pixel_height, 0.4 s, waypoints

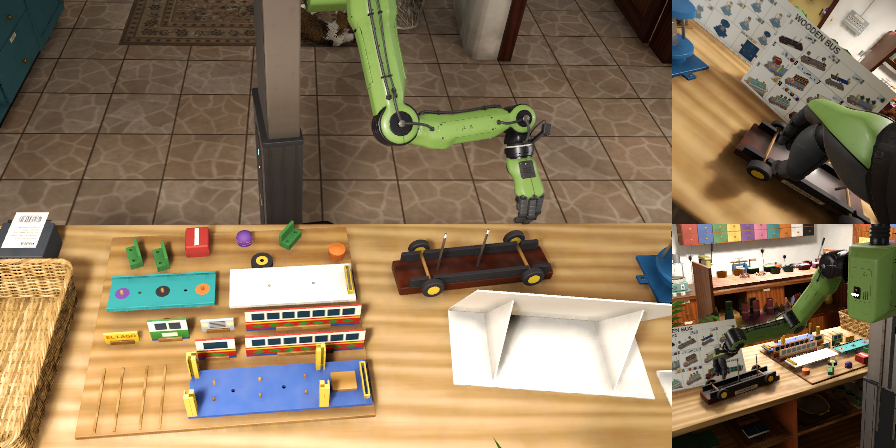R 492 1035 1068, 4 100 -4, 20 -4 -98, 25, tips 15 26 124, 21 67 126, 4 67 125, -13 67 122. Base. Camera 1172, 3 72 70, 100 -4 0

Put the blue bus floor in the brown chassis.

R528198180495501500500t500500500i500500500m500500500r500500500 B500500500
